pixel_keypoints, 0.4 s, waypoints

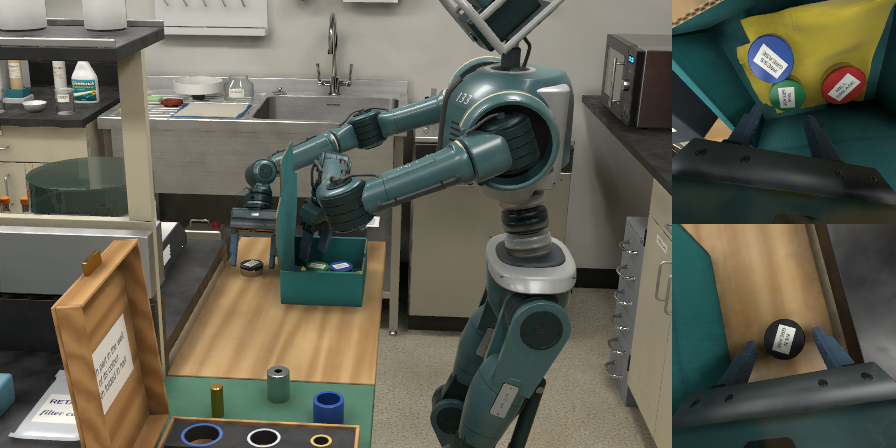R -190 87 1992, -7 98 -19, -99 -5 9, 77. L -50 58 1945, -22 86 46, -58 27 -77, 60. Base. Camera 760, 1 -94 -33

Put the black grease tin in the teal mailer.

R421481501429559502404556500 L501447462486527465497517456 B500500500
